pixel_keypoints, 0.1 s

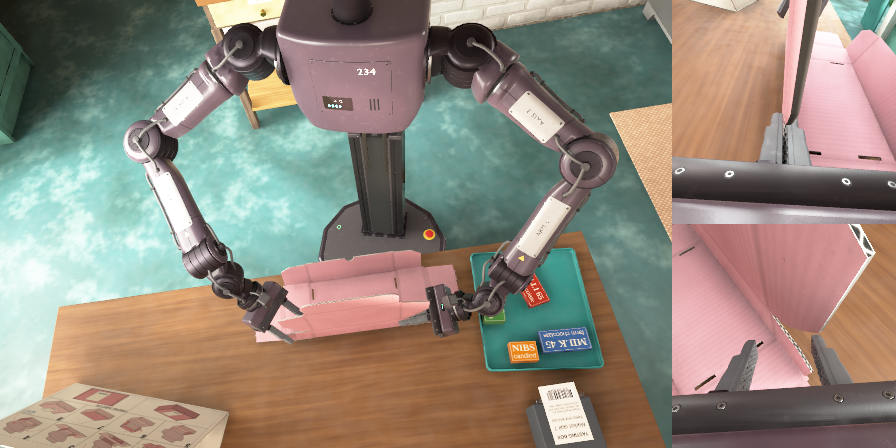R -100 249 1179, 67 60 43, -45 80 -40, 55. L 164 230 1172, -85 31 42, -10 -89 45, 2. Base. Camera 1207, -12 -47 -88

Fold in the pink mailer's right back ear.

R424601522466621523452661521 L614623500566636499567645501 B500500500
